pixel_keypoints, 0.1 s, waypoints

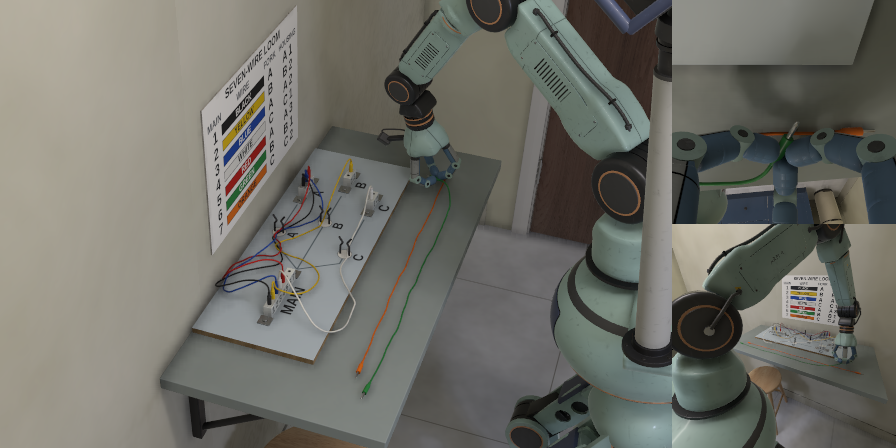R 214 -94 2145, 28 74 60, 70 -59 39, 4, tips 0 -12 132, 8 6 132, -7 5 132. Base. Camera 1254, 2 -79 -61

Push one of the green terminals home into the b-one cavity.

R569371500588438500590428501t500505497i496496497m504496496 B500500501
